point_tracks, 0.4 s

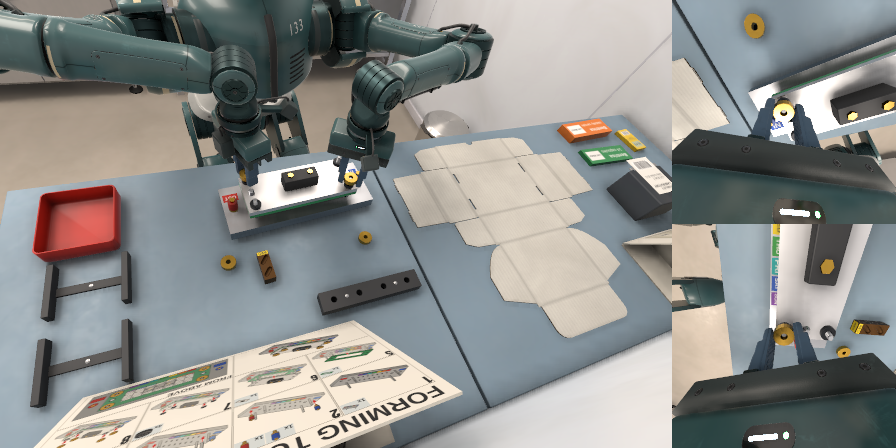R -172 -97 640, -14 53 84, 64 70 -34, 26. L 30 -94 675, -16 54 83, -97 -26 -2, 26. Base. Camera 1440, 16 -54 -83
0: (239.4, 123.9, 0.540)
1: (239.4, 164.8, 0.648)
2: (252.5, 180.3, 0.633)
10: (363.4, 131.6, 0.576)
11: (338.8, 173.9, 0.675)
12: (360.9, 179.8, 0.675)
base: (0.000, 0.000, 0.000)

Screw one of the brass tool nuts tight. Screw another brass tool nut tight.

0: (240.0, 124.1, 0.540)
1: (237.8, 162.5, 0.651)
2: (255.3, 182.9, 0.630)
10: (363.3, 131.6, 0.576)
11: (335.7, 173.1, 0.675)
12: (364.9, 180.7, 0.675)
